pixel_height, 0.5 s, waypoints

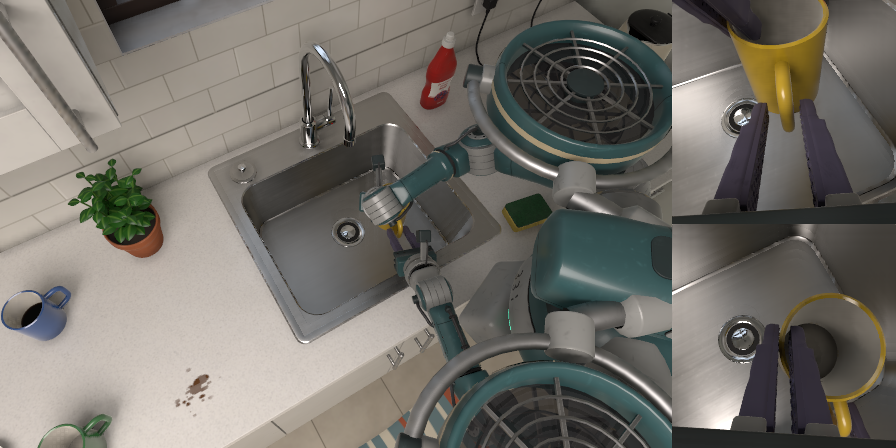R 98 923 558, 6 83 56, 100 -2 -6, 8. L 146 953 488, -18 53 83, 98 0 20, 26. Camera 1141, 0 88 47, 100 0 0

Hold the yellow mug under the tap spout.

R376198218500500500492 L395228177500500500500
